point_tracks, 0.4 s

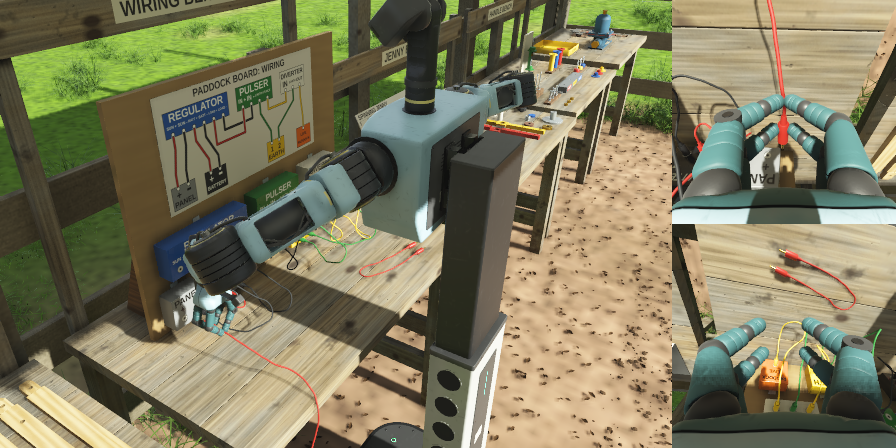R 199 -137 1765, -5 86 51, -41 45 -79, 36, tips 19 -26 131, 19 26 131, -19 26 131, -19 -26 131. L -280 241 1339, -1 86 52, -55 43 -71, 0, tips 19 7 129, 19 -7 129, -19 -12 130, -19 11 130. Base. Camera 992, -2 -87 -49
0: (403.5, 142.7, 1.704)
1: (402.1, 175.3, 1.787)
2: (396.4, 182.4, 1.743)
3: (0.019, -0.026, 0.131)
4: (0.019, 0.026, 0.131)
5: (-0.019, 0.026, 0.131)
6: (-0.019, -0.026, 0.131)
10: (210.3, 284.8, 1.277)
11: (212.7, 328.1, 1.332)
12: (218.7, 323.3, 1.346)
13: (0.019, 0.007, 0.129)
14: (0.019, -0.007, 0.129)
15: (-0.019, -0.012, 0.130)
16: (-0.019, 0.011, 0.130)
base: (0.000, 0.000, 0.000)

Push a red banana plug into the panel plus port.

0: (403.8, 142.8, 1.704)
1: (402.5, 175.3, 1.787)
2: (396.7, 182.4, 1.743)
10: (200.8, 287.7, 1.375)
11: (203.1, 327.7, 1.431)
12: (208.8, 323.3, 1.445)
13: (0.019, -0.006, 0.122)
14: (0.019, 0.015, 0.116)
15: (-0.019, 0.014, 0.116)
16: (-0.019, -0.016, 0.115)
